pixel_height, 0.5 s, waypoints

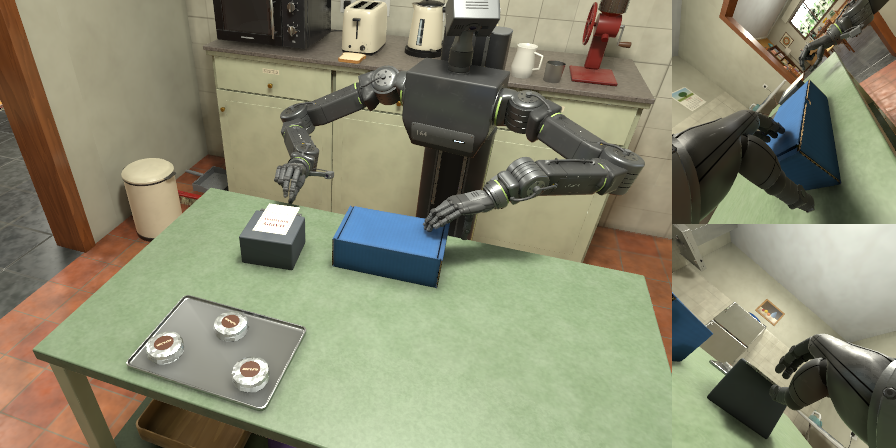R -100 616 1002, -18 48 -86, -10 -88 -47, 16, tips 13 26 103, 19 55 105, 5 55 104, -8 34 55, -18 33 50. L 256 622 881, -38 92 -13, 91 39 9, 81, tips 13 10 103, 19 -87 105, 3 -90 105, -11 -90 102, -24 -88 86. Base. Camera 697, 1 57 82, 100 -2 0

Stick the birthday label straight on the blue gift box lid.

R287197079498501500508t499494501i501502500m500502501r500500501l500500500 L446224087500500500500t500499501i499498500m500500500r500500500l500500500 B500501500
